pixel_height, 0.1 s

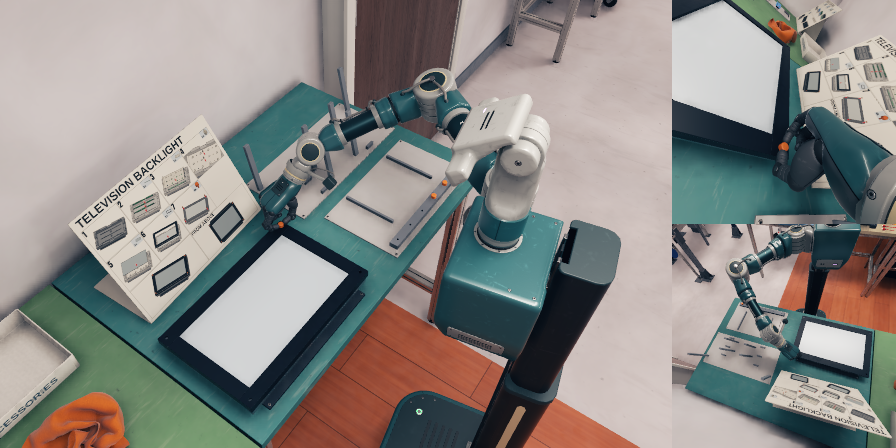R -152 1164 982, -6 100 -6, -77 -8 -63, 4, tips 18 33 106, 18 59 108, 7 45 63, -10 43 56, -22 41 51. Base. Camera 1205, -1 76 65, 100 1 0

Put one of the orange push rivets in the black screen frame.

R279226040500500500504t500496501i499504500m500500501r500500500l500500501 B500500500
